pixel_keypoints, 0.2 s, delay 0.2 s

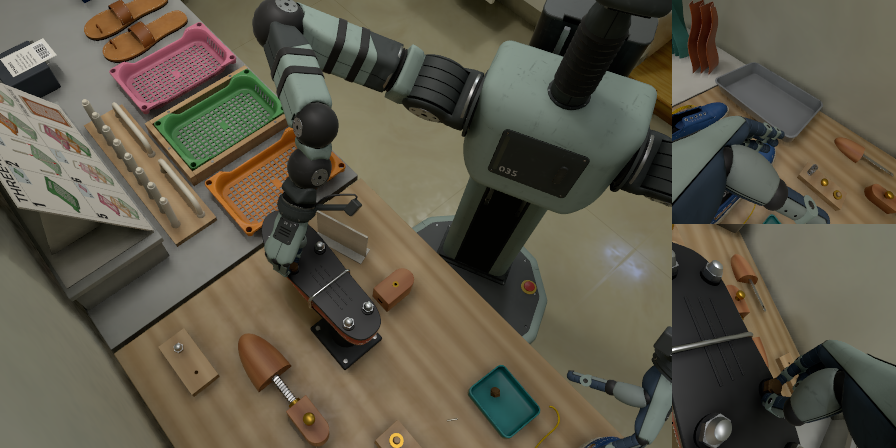R -80 73 995, -1 47 88, -48 77 -42, 4, tips 14 28 104, 13 52 105, 6 36 59, -8 34 52. L 314 244 707, -78 20 59, -13 -98 15, 81, tips 13 10 103, 18 -89 104, 3 -89 105, -11 -90 102. Base. Camera 1093, 0 -48 -88

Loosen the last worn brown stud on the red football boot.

R451514502454552501457566503t500513496i502488496m500500496r500500497 L850785500735724500751845500 B500500500
